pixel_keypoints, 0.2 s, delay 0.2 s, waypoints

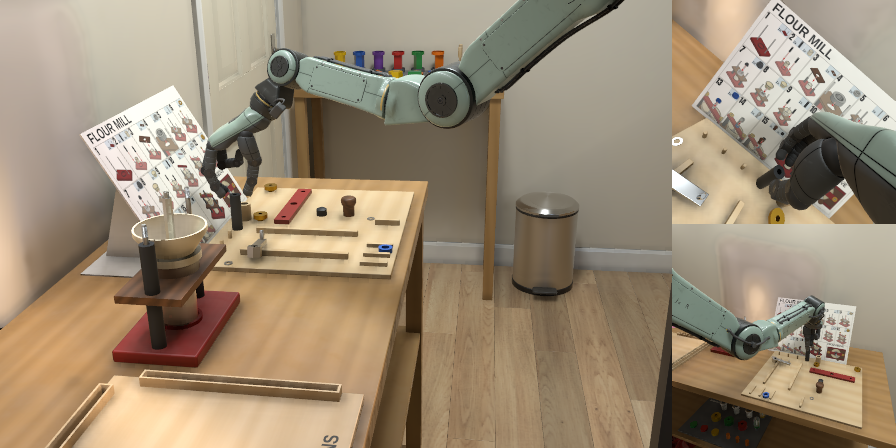R -202 -72 1552, 4 93 36, -99 0 11, 32, tips 19 31 149, 31 82 150, 8 82 150, -14 48 79. Base. Camera 582, -3 -93 -36

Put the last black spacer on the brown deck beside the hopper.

R394372504413458505385459505t500500500i500501501m500501500r500500499 B500500500
